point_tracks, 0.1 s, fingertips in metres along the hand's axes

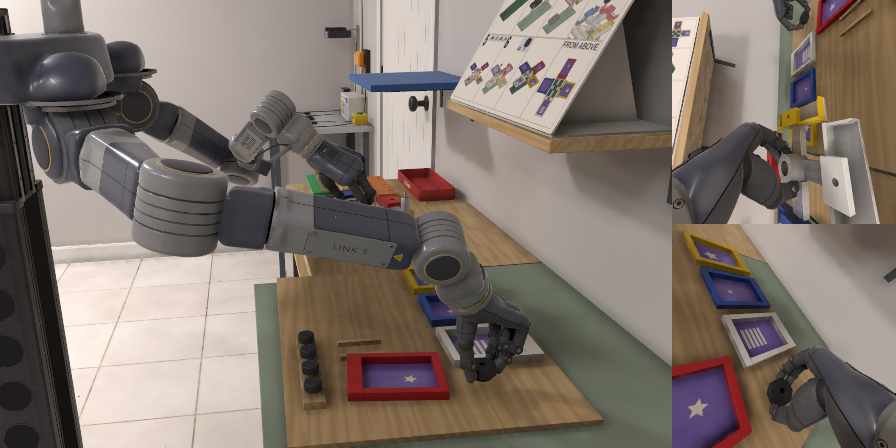R 206 198 912, 2 95 30, 79 -20 58, 31, tips 15 23 125, 24 69 125, 6 69 125, -10 41 57, -22 41 51. L 37 -41 1296, 35 65 67, -79 -18 59, 30, tips 16 -22 124, 24 -68 126, 6 -65 125, -10 -43 56, -22 -42 51. Base. Camera 517, -2 -95 -31
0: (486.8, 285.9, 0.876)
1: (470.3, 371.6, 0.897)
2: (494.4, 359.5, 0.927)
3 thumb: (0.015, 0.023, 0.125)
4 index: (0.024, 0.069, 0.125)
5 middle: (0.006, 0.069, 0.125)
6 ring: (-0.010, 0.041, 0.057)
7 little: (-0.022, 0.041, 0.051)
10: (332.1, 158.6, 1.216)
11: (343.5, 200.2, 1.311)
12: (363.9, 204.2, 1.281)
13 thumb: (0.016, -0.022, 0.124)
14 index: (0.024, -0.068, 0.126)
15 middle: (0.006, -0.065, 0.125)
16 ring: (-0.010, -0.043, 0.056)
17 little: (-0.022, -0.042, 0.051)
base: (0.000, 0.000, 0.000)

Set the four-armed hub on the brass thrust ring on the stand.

0: (487.0, 268.8, 0.865)
1: (475.5, 354.5, 0.890)
2: (492.6, 345.8, 0.911)
3 thumb: (0.017, 0.036, 0.122)
4 index: (0.023, 0.062, 0.124)
5 middle: (0.006, 0.064, 0.123)
6 ring: (-0.011, 0.042, 0.056)
7 little: (-0.022, 0.042, 0.051)
10: (343.2, 154.6, 1.258)
11: (356.7, 196.1, 1.348)
12: (370.8, 198.8, 1.327)
13 thumb: (0.017, -0.040, 0.120)
14 index: (0.022, -0.056, 0.123)
15 middle: (0.006, -0.060, 0.122)
16 ring: (-0.011, -0.044, 0.055)
